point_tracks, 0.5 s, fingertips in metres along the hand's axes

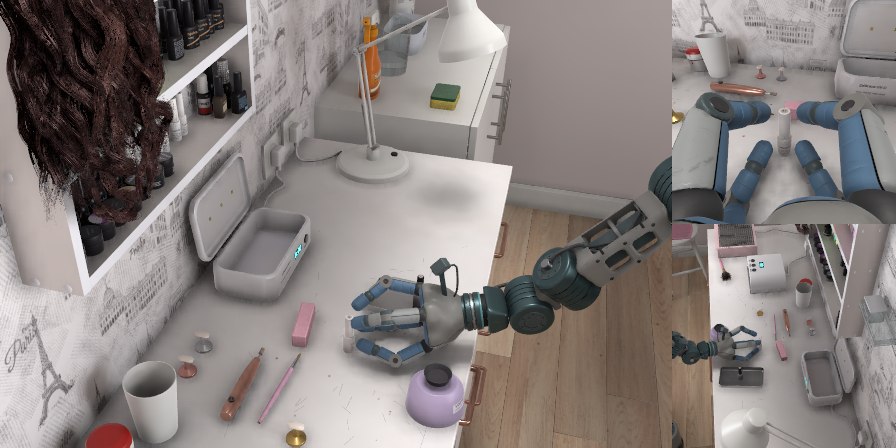R 46 161 1231, -98 13 14, 16 20 97, 43, tips 0 -32 157, 31 0 157, 0 31 157, -31 0 157. Camera 1612, 1 -84 -54
0: (437.8, 314.4, 1.214)
1: (360.8, 321.7, 1.200)
2: (365.8, 324.5, 1.261)
3 thumb: (0.000, -0.032, 0.157)
4 index: (0.031, 0.000, 0.157)
5 middle: (0.000, 0.031, 0.157)
6 ring: (-0.031, 0.000, 0.157)

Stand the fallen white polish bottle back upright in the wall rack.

0: (427.1, 314.7, 1.216)
1: (350.1, 321.6, 1.202)
2: (355.5, 324.5, 1.263)
6 ring: (-0.032, 0.000, 0.157)
